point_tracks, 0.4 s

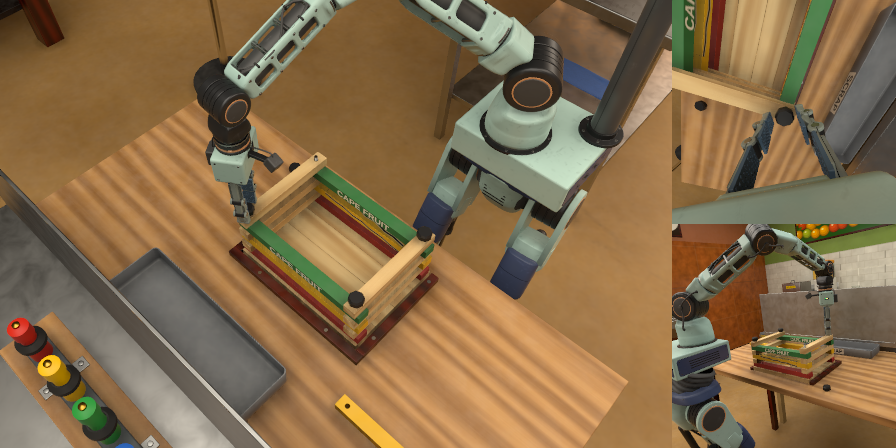R -181 -39 1223, 1 58 81, -17 80 -57, 41. Base. Camera 1154, -1 -58 -81
0: (236.9, 164.4, 1.126)
1: (249.1, 192.1, 1.241)
2: (241.3, 215.8, 1.206)
base: (0.000, 0.000, 0.000)

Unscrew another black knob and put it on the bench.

0: (236.9, 163.7, 1.127)
1: (257.1, 195.0, 1.236)
2: (233.2, 211.3, 1.213)
